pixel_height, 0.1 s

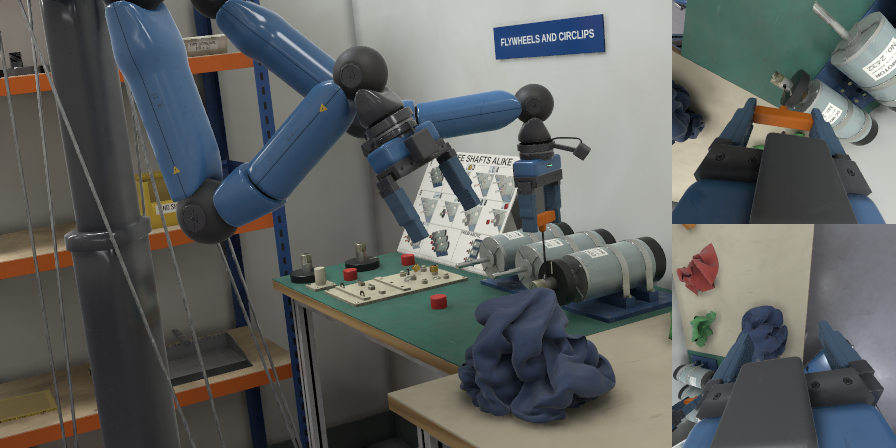R 121 232 1238, 41 90 -16, -76 24 -60, 94. L 355 357 1738, 0 100 0, 68 0 73, 75. Camera 562, -2 18 98, 99 11 0

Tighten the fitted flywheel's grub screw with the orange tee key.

R443215329500500500500 L541220205500500500490
